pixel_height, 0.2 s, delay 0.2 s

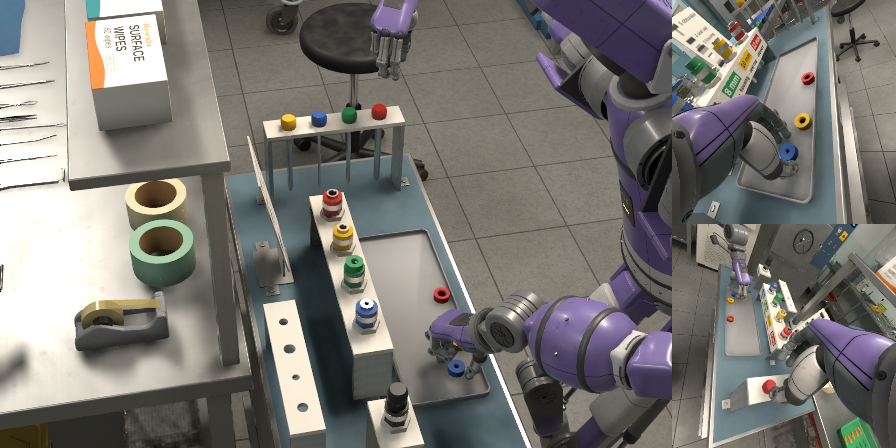R 112 994 1493, -1 100 1, -39 0 -92, 40, tips 15 19 124, 24 74 125, 6 74 126, -9 41 66. L 199 1244 1034, 0 100 0, 67 0 -75, 36, tips 15 -22 124, 24 -72 125, 6 -73 125, -10 -40 66. Base. Camera 1268, 0 68 74, 100 -1 0

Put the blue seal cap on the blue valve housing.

R395063274500500500499t500500500r500500500 L456363021500500500492t500496500i500504500m500505500r500500500
